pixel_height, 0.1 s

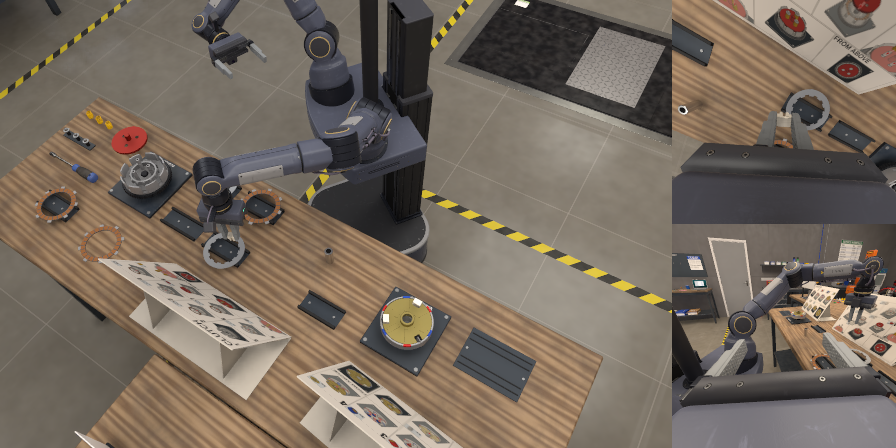R -338 1046 1255, 63 7 -77, -77 -9 -64, 110. L -355 1157 735, 0 100 -8, -99 1 16, 20. Base. Camera 1329, -6 84 55, 100 7 0

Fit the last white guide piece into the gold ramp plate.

R246065283 L230233171501500501493 B500516547
